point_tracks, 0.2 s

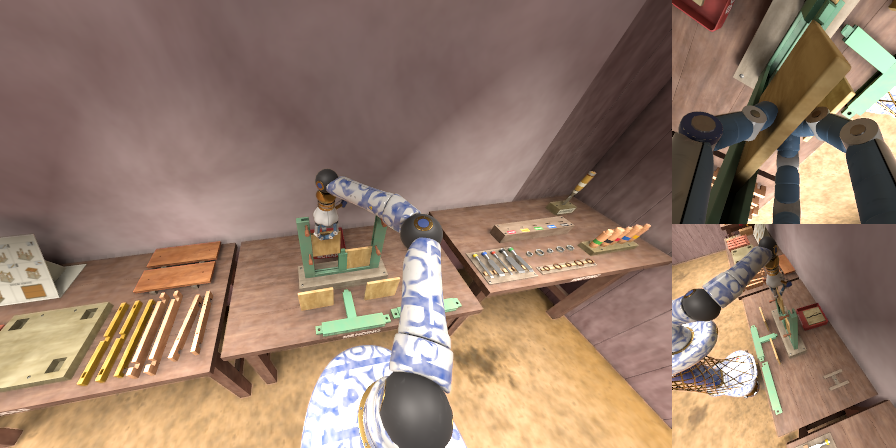R -42 45 879, -6 72 69, 23 69 -69, 5, tips 0 -13 146, 4 8 142, -6 7 144. Base. Head -10 43. Camera 942, 0 -73 -68
0: (325.0, 211.5, 0.795)
1: (323.6, 232.2, 0.887)
2: (324.8, 236.8, 0.870)
3: (0.000, -0.013, 0.146)
4: (0.004, 0.008, 0.142)
5: (-0.006, 0.007, 0.144)
base: (0.000, 0.000, 0.000)
head: (-0.178, 0.750)

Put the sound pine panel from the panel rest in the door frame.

0: (325.1, 213.8, 0.803)
1: (323.2, 232.3, 0.902)
2: (325.5, 240.6, 0.870)
3: (0.000, 0.017, 0.126)
4: (-0.019, -0.011, 0.120)
5: (0.020, -0.012, 0.119)
